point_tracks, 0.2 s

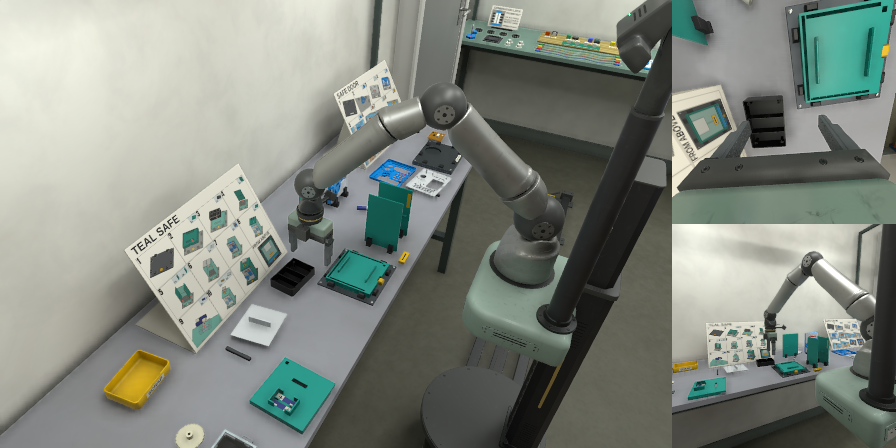R -69 80 1360, -2 79 61, 86 33 -39, 97. Camera 989, 3 -79 -61
0: (309.3, 217.2, 1.287)
1: (291.7, 245.2, 1.383)
2: (328.1, 260.5, 1.337)

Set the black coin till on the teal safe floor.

0: (294.6, 220.6, 1.286)
1: (278.3, 248.1, 1.383)
2: (313.6, 264.1, 1.335)
